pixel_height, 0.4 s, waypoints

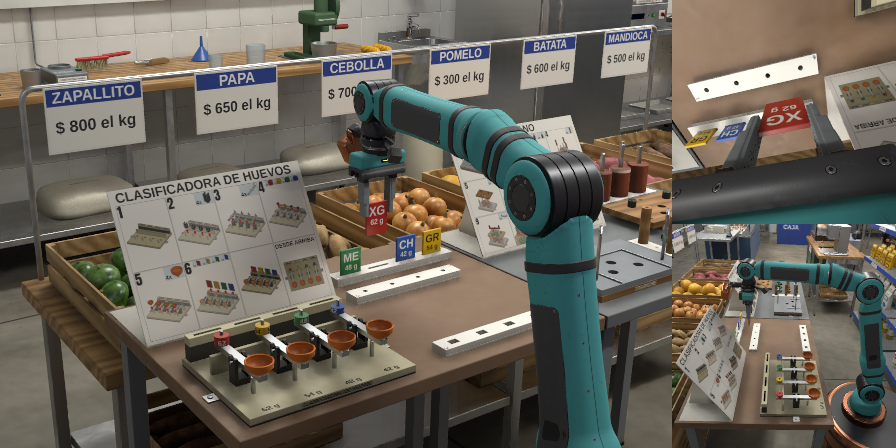R 84 581 1813, -1 100 0, -83 -1 -56, 51. Camera 767, 0 32 95, 100 0 0

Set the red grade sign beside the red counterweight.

R328236167498500503490
